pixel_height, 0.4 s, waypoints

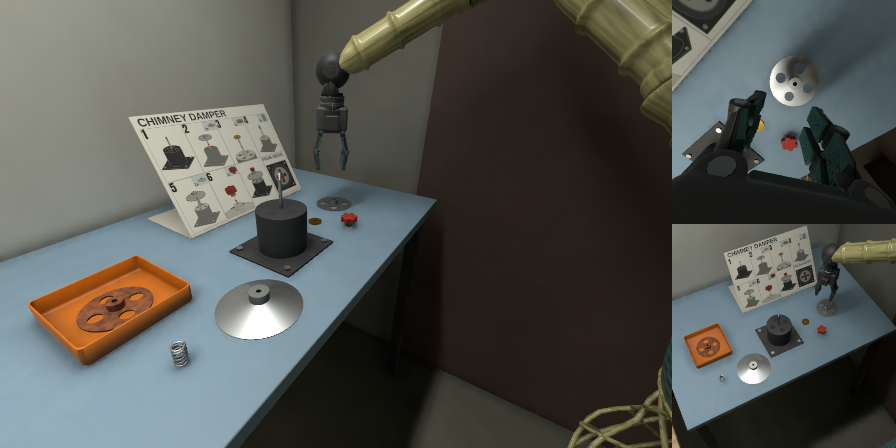R -8 234 851, 0 100 0, 100 0 5, 56. Camera 375, 1 45 89, 100 -3 0

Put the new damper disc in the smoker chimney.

R335181075501510500500
